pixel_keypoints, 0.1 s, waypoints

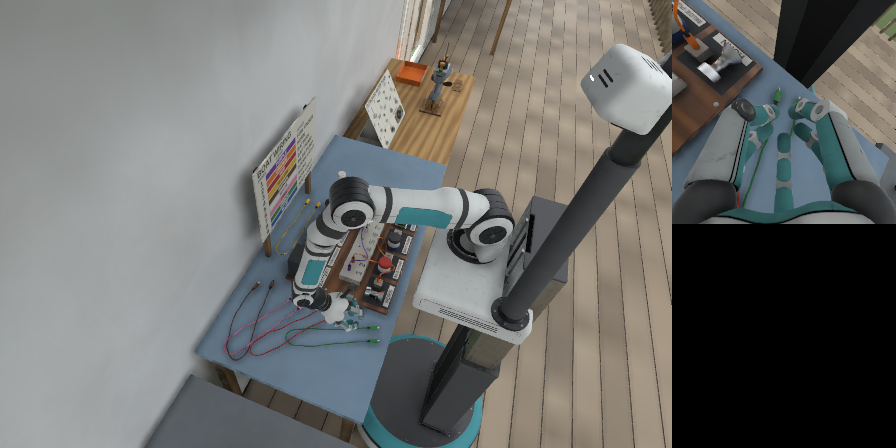R 63 318 1421, 65 44 62, -39 89 -23, 28, tips 0 -22 147, 21 -7 147, 13 17 147, -13 18 146, -21 -7 147. Base. Camera 2196, 4 -65 -76

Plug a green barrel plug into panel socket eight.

R497628535522632535519657526t500500501i500500500m500501500r500500500l500500500 B500501501
